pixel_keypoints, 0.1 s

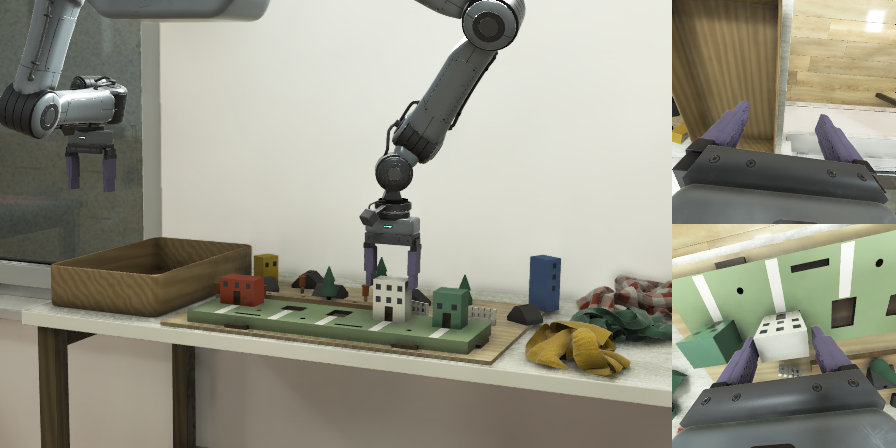R 106 108 2075, -1 99 15, -92 -7 38, 74. L -549 -87 2443, -1 99 14, -87 -8 49, 94. Base. Camera 517, 1 -99 -15

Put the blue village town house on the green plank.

R556470498579566498532560498 L255361500
